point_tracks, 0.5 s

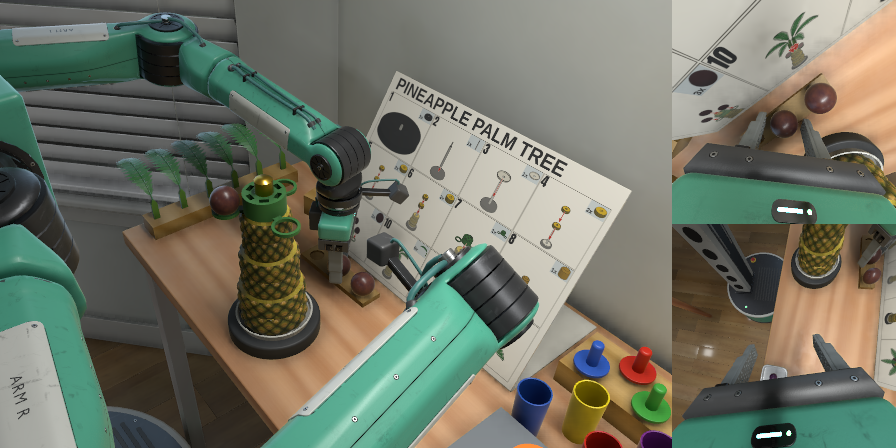R 35 164 706, -44 48 76, 56 -51 65, 83. L 5 66 1053, 0 79 62, -16 61 -78, 51. Camera 727, 0 -79 -61
0: (425.9, 332.4, 0.616)
1: (340.8, 402.8, 0.673)
2: (389.9, 341.6, 0.740)
10: (338.2, 204.2, 0.979)
11: (334.3, 277.2, 1.025)
12: (341.1, 248.8, 1.080)

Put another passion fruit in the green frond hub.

0: (425.9, 332.5, 0.616)
1: (340.7, 402.9, 0.673)
2: (389.9, 341.7, 0.740)
10: (338.3, 204.2, 0.979)
11: (334.8, 275.4, 1.028)
12: (340.7, 250.4, 1.077)
